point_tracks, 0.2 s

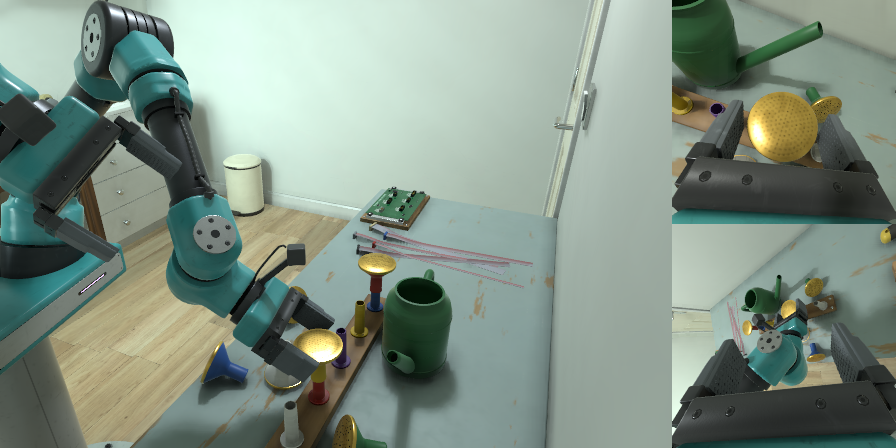R -196 -19 451, 75 57 35, -40 80 -44, 94. L -31 169 643, 82 57 8, -22 44 -87, 81. Camera 554, 0 -90 -44
0: (13.6, 126.0, 0.410)
1: (167.6, 160.8, 0.476)
2: (98.3, 252.5, 0.427)
10: (241.0, 295.8, 0.634)
11: (302.2, 369.7, 0.599)
12: (321.5, 321.4, 0.687)

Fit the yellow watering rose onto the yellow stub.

10: (241.3, 295.4, 0.635)
11: (306.4, 358.9, 0.617)
12: (318.3, 330.0, 0.670)
